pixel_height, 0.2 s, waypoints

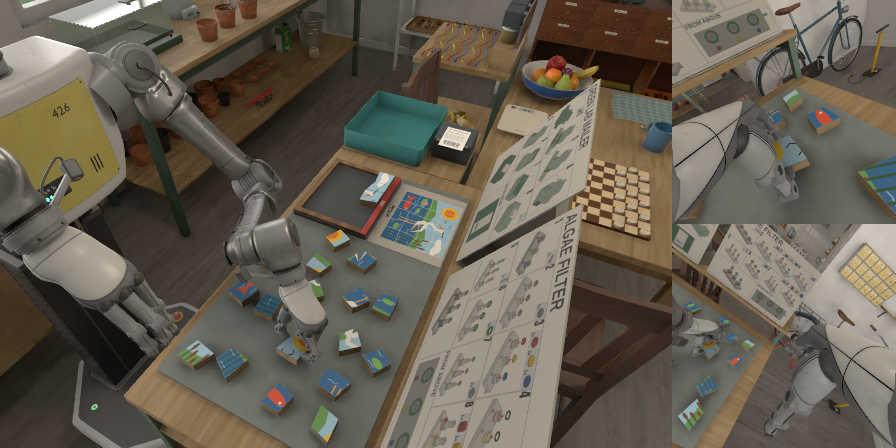R -271 492 320, 0 100 0, 89 0 -46, 104, tips 9 -10 133, 25 112 135, 7 113 135, -11 113 131. L -77 793 434, -19 96 -20, -74 -1 68, 27, tips 15 -20 122, 17 -80 124, 7 -47 71, -11 -45 62. Base. Camera 835, 1 70 71, 100 -1 0

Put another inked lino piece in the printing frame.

R131313342 L294340065500503500485t500489498i502511497m500500498r500499498 B500500500
